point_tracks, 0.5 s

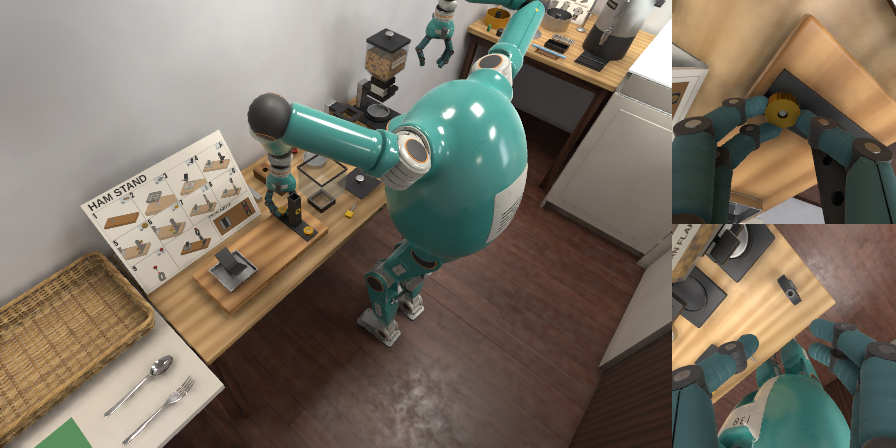R 323 -548 1388, -6 61 79, 99 -6 12, 44, tips 0 -31 145, 12 30 147, -12 30 147. L -170 -41 1300, -6 75 66, 99 12 -5, 16, tips 0 18 144, 12 -20 146, -12 -9 145. Base. Camera 1059, 4 -62 -79
0: (439.8, 25.4, 1.294)
1: (421.6, 60.8, 1.384)
2: (439.7, 60.5, 1.392)
3: (0.000, -0.031, 0.145)
4: (0.012, 0.030, 0.147)
5: (-0.012, 0.030, 0.147)
10: (280.1, 179.0, 1.220)
11: (286.9, 210.6, 1.299)
12: (275.8, 209.3, 1.301)
13: (0.000, 0.018, 0.144)
14: (0.012, -0.020, 0.146)
15: (-0.012, -0.009, 0.145)
base: (0.000, 0.000, 0.000)

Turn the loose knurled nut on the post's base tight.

0: (421.8, 39.5, 1.281)
1: (402.8, 69.0, 1.382)
2: (414.9, 76.9, 1.368)
3: (0.000, -0.025, 0.145)
4: (0.012, 0.024, 0.147)
5: (-0.012, 0.023, 0.147)
10: (279.9, 177.3, 1.223)
11: (288.1, 208.9, 1.302)
12: (274.4, 207.5, 1.304)
13: (0.000, 0.023, 0.145)
14: (0.012, -0.025, 0.146)
15: (-0.012, -0.014, 0.145)
